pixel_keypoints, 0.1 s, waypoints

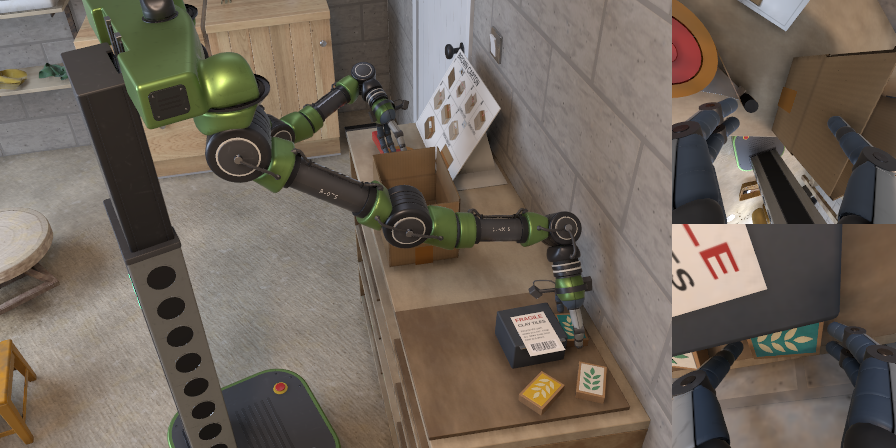R 534 225 1517, 25 76 60, 1 -62 79, 93, tips 0 -55 145, 12 55 147, -12 55 147. L 177 -215 1955, 34 92 21, 27 12 -95, 99, tips 0 59 145, 12 -58 146, -12 -58 147. Base. Camera 1193, -8 -79 -61

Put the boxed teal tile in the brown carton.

R730598505738674512727632498t500517499i500487500m500487500 L546331500568389498551388502t500500500i500500501m500500500 B500500500
